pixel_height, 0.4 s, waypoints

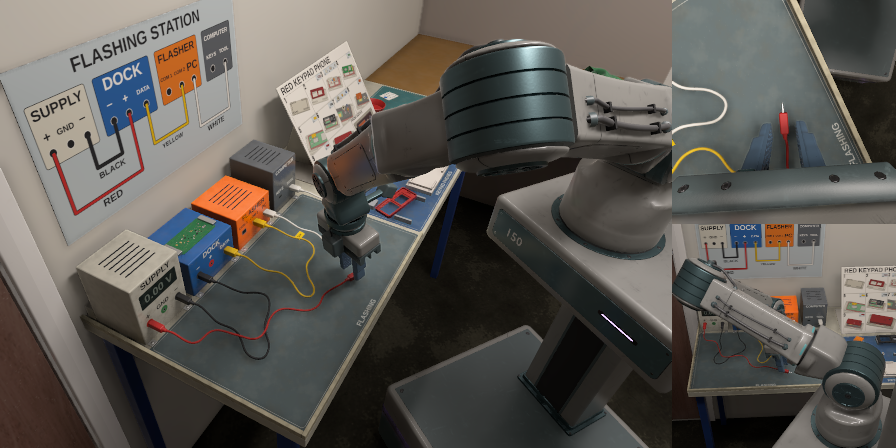R 62 635 636, 15 98 12, 64 0 -77, 26. Base. Camera 666, 3 64 77, 100 -5 0

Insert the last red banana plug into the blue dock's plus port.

R350274011500500500500 B500500500
